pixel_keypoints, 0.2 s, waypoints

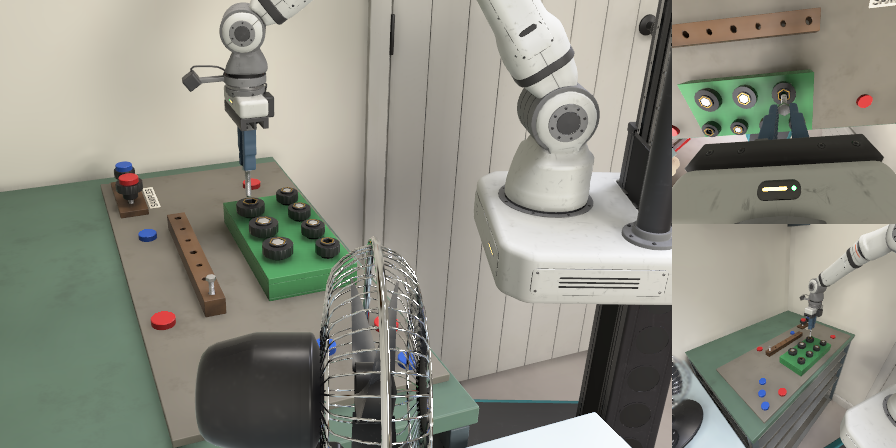R -151 -108 1339, -2 90 44, -36 -42 83, 16. Camera 658, 1 -89 -45

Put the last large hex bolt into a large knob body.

R410306502414411504410403499
